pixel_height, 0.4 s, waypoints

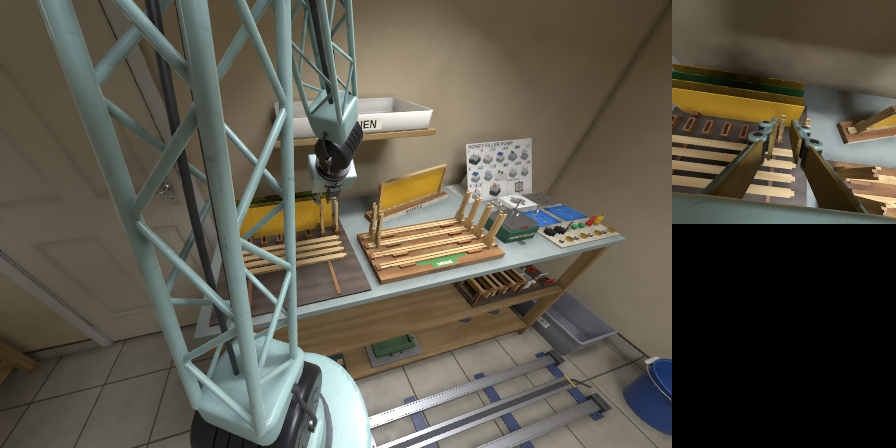R -45 414 701, -15 77 62, 97 -1 25, 24. Base. Head -106 37. Camera 629, 0 60 80, 100 0 0

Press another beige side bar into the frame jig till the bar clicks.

R322198210501499501500 B500500500
